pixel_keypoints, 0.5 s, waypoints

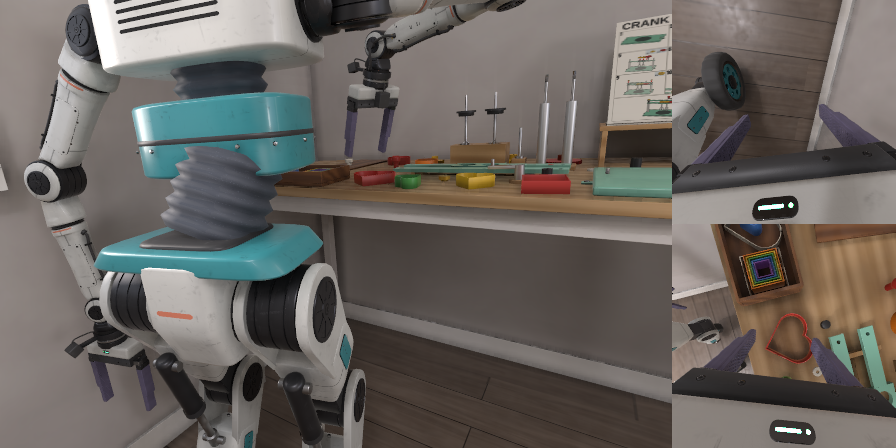R 82 -203 1014, -10 86 51, 84 -20 51, 103. L -520 439 933, 7 96 26, -95 -1 32, 128. Base. Camera 988, -7 -96 -26

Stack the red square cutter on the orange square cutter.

R603308383575389405625382354 L283697500 B500500500
